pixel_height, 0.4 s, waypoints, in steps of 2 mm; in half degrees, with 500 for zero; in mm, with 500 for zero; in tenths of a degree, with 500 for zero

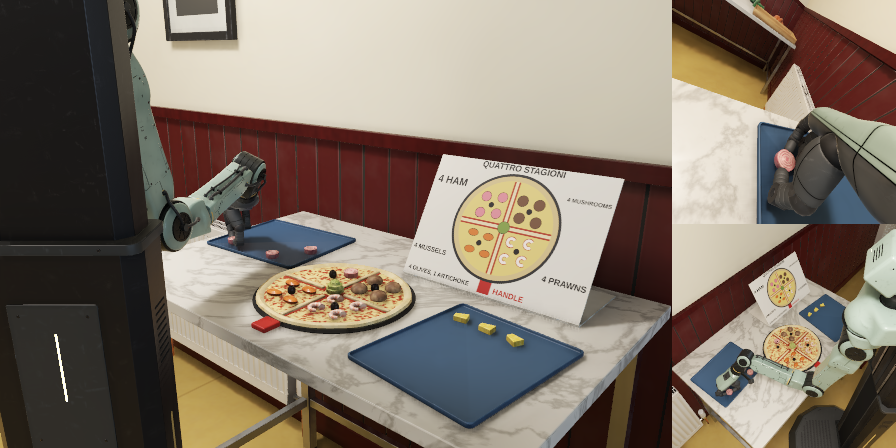R -281 524 1535, 0 100 0, -36 0 93, 14, tips 23 32 128, 24 79 130, 8 52 83, -13 49 74. Base. Camera 1390, 0 29 96, 100 1 0

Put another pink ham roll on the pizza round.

R234234445500500500486t500505499i500494499m500500495r500502495 B500500500
